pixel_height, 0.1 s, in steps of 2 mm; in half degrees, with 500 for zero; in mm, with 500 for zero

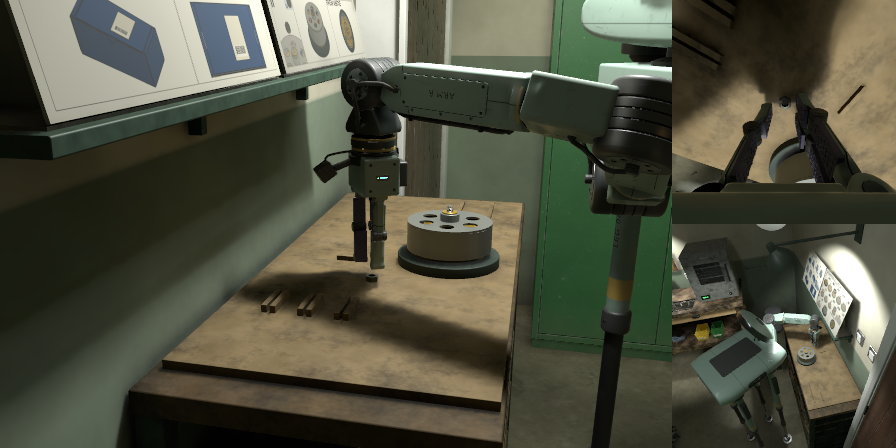R 52 328 1019, 0 100 0, -26 0 97, 30. Camera 1244, 0 27 96, 100 1 0

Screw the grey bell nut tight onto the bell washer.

R372253457500500501500
